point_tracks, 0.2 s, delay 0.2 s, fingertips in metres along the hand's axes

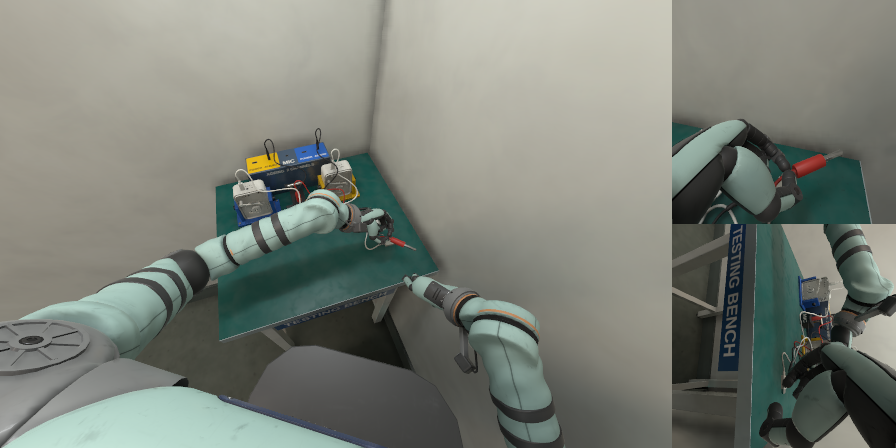R 192 139 533, 26 13 96, -82 -49 29, 12, tips 15 22 91, 15 57 92, 5 36 62. L 132 36 599, 57 73 37, -56 68 -47, 0, tips 15 -31 91, 16 -45 91, 5 -38 52. Base. Head 14 49. Camera 1380, -2 -58 -81
0: (428.1, 294.2, 0.418)
1: (428.7, 289.9, 0.528)
2: (415.4, 281.8, 0.537)
3 thumb: (0.015, 0.022, 0.091)
4 index: (0.015, 0.057, 0.092)
5 middle: (0.005, 0.036, 0.062)
10: (362.6, 200.6, 0.554)
11: (386.4, 240.3, 0.594)
12: (390.1, 234.6, 0.604)
13 thumb: (0.015, -0.031, 0.091)
14 index: (0.016, -0.045, 0.091)
15 middle: (0.005, -0.038, 0.052)
base: (0.000, 0.000, 0.000)
head: (0.239, 0.850)

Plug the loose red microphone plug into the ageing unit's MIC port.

0: (428.0, 294.2, 0.418)
1: (428.7, 289.9, 0.528)
2: (415.5, 281.8, 0.537)
4 index: (0.015, 0.056, 0.092)
5 middle: (0.005, 0.037, 0.063)
10: (362.7, 199.5, 0.551)
11: (386.7, 239.5, 0.591)
12: (390.4, 233.8, 0.601)
13 thumb: (0.016, -0.040, 0.086)
14 index: (0.018, -0.037, 0.087)
base: (0.000, 0.000, -0.001)
